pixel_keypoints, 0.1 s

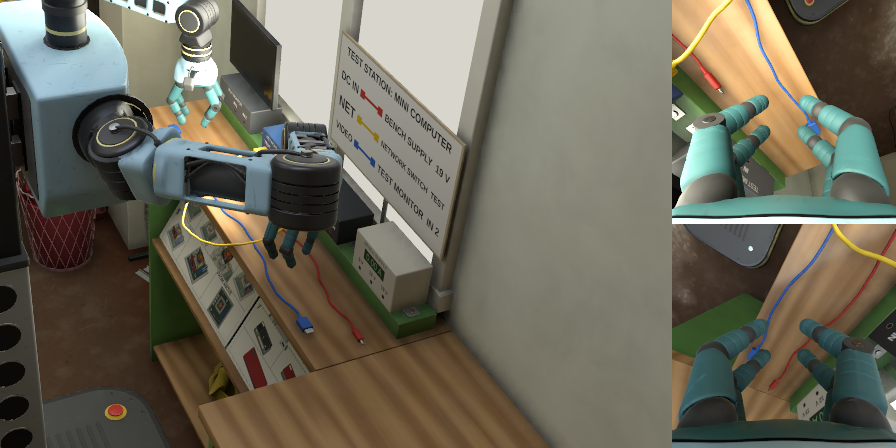R -79 44 1744, -13 79 61, 53 -46 71, 30, tips 19 -23 131, 19 23 131, -19 23 131, -19 -23 131. L -289 -224 2071, -10 81 57, -99 -13 1, 29, tips 19 23 131, 19 -23 131, -19 -23 131, -19 23 131. Base. Camera 1168, 10 -80 -59

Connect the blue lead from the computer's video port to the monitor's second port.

R462469488444562488467543488t500500500i500500500m500500500r500500500 L351252507338329505365330509t500500500i500500500m500500500r500500500 B500500500
